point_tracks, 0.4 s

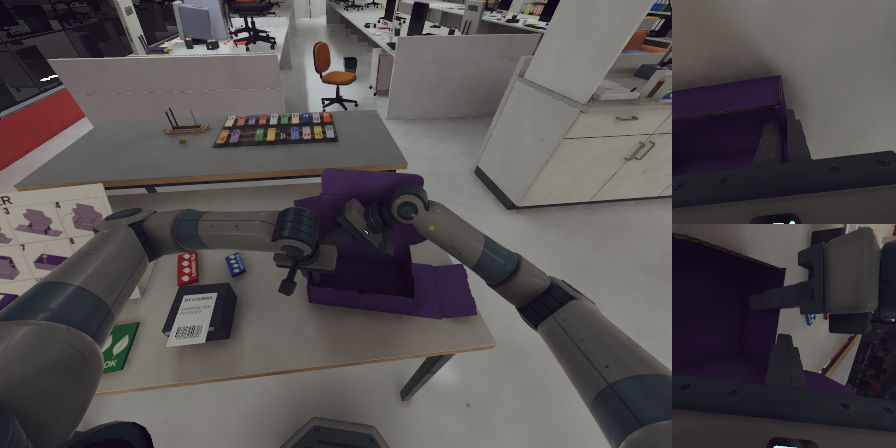R -45 60 643, -76 39 52, -64 -60 -48, 0. L -59 141 658, 4 50 87, -99 -9 9, 9. Base. Head 7 44. Camera 1382, 0 -71 -70
0: (354.6, 228.4, 0.581)
1: (320.3, 248.2, 0.648)
2: (315.1, 243.9, 0.638)
10: (306.7, 259.6, 0.554)
11: (307.4, 275.6, 0.659)
12: (318.2, 276.8, 0.656)
base: (0.000, 0.000, 0.000)
head: (0.124, 0.776)

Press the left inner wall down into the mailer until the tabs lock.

0: (353.8, 237.2, 0.601)
1: (320.7, 255.2, 0.669)
2: (315.7, 251.1, 0.659)
10: (307.1, 259.8, 0.553)
11: (307.9, 275.7, 0.659)
12: (318.2, 276.9, 0.656)
